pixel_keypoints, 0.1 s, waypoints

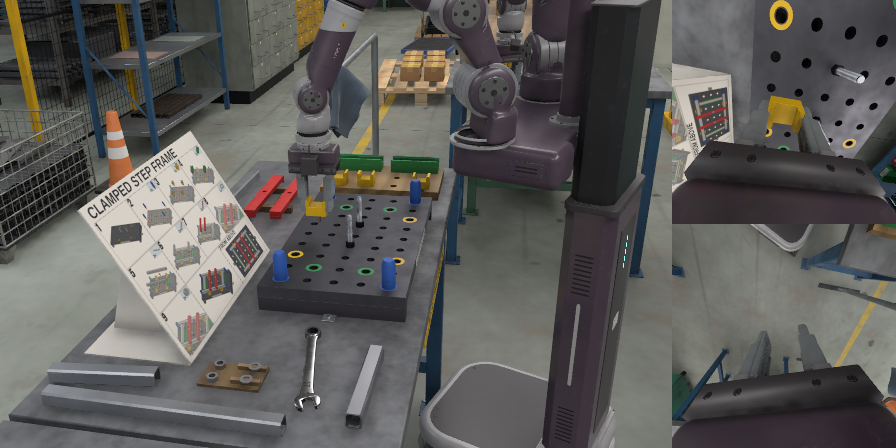R 470 -377 1958, 3 91 41, -99 8 -11, 40. L -39 -40 1437, 4 91 41, 98 5 -21, 41. Base. Camera 643, -3 -91 -40

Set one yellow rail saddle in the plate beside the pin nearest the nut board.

L455408452472496454446494452
